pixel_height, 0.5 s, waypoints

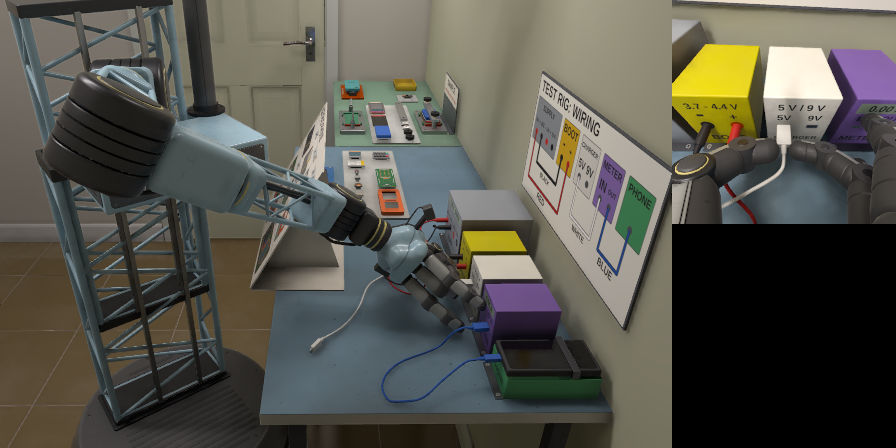R 238 630 899, 84 54 -2, -3 0 -100, 9, tips 0 -17 158, 30 96 176, 0 15 161, -30 95 176. Base. Camera 683, 0 49 87, 100 -1 0

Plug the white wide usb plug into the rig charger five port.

R456281053500500500503t500499500i500500500m500501500r500500500 B500500500
